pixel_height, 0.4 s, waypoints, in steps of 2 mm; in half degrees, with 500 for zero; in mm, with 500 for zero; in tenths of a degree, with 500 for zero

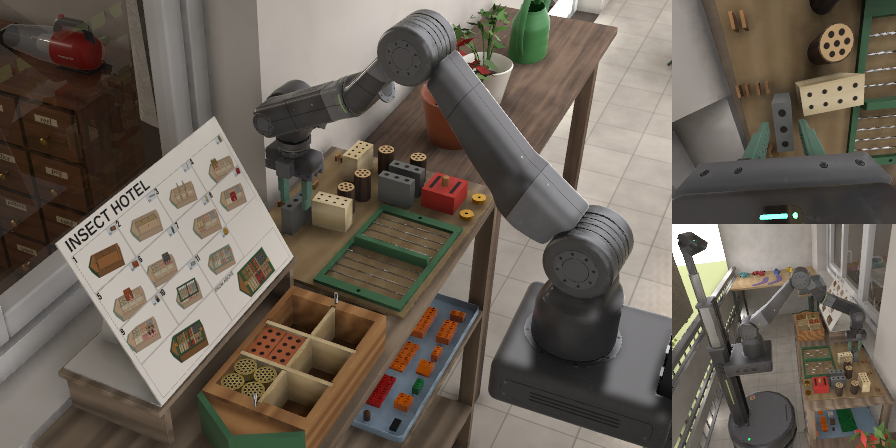R -86 1080 1612, 0 100 0, 86 0 -51, 41. Base. Camera 1995, 0 58 82, 100 0 0

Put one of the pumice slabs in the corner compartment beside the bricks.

R295199458500500500460 B500500500
